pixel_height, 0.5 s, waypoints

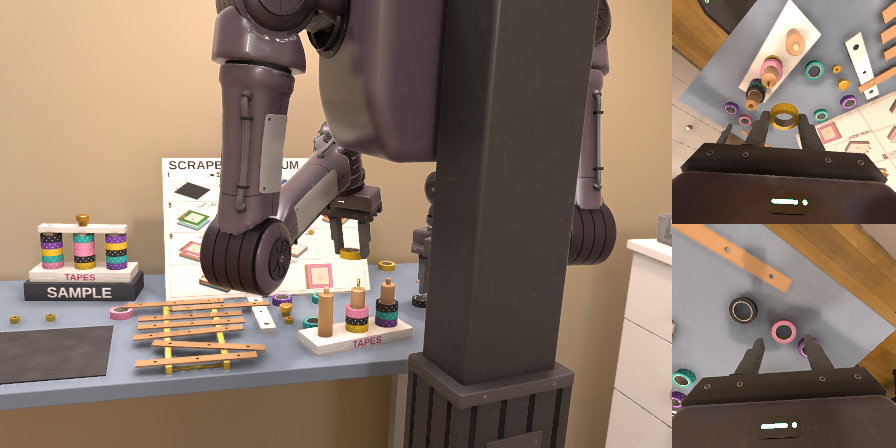R 218 418 1226, 0 100 0, 79 0 -62, 57. L 40 312 1138, 13 96 24, -89 0 46, 40. Base. Camera 472, 1 23 97, 100 -4 0

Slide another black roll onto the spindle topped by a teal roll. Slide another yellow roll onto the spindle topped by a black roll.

R438291054500500500500 L388260141508500496495 B500500500
